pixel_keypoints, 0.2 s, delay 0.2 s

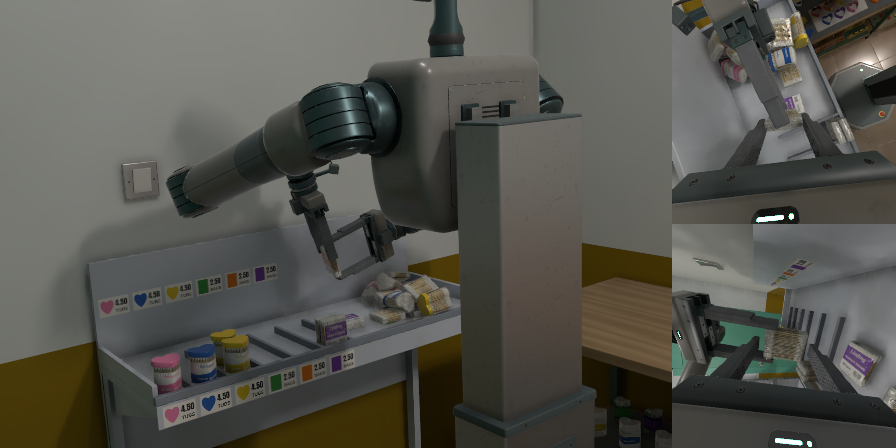R -1 86 1976, -77 40 -49, 26 91 33, 90. L -23 68 1958, 31 89 34, 36 22 -91, 65. Base. Camera 630, -5 -98 -19

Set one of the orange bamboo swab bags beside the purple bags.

R544506505505526509522572513 L475477495496547497482537492 B500500500
